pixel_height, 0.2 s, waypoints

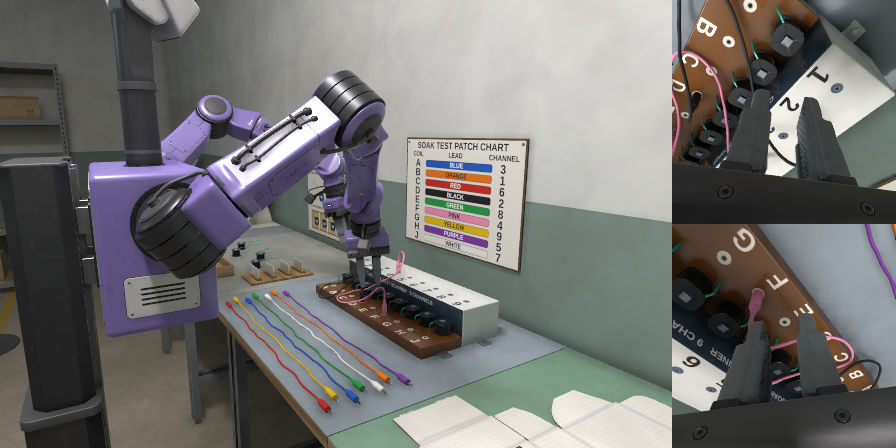R 75 341 1040, 8 97 22, -99 10 -5, 24. L 31 298 1287, 23 97 -4, 55 -10 83, 24. Base. Camera 462, 0 20 98, 100 1 0

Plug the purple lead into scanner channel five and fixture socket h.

R374286119474493495500 L335244143516507520500
